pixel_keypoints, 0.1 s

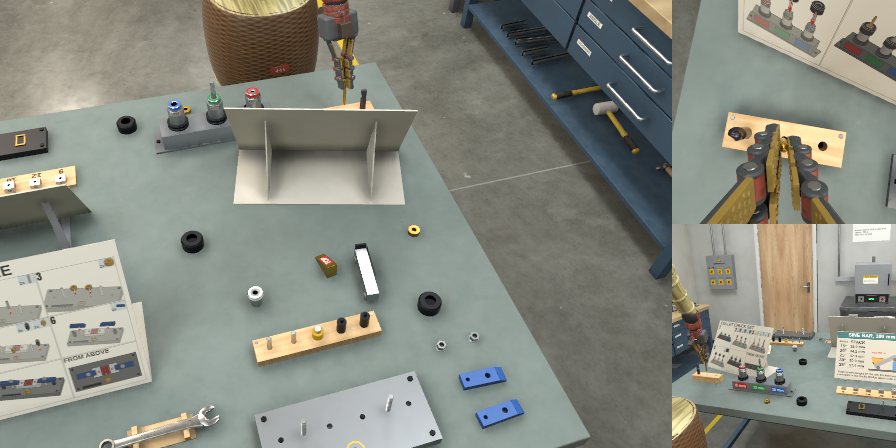R 21 -375 1646, 11 82 56, -87 35 -34, 6. Base. Camera 1146, 4 -64 -76

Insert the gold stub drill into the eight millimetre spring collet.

R500216497508282497503285498
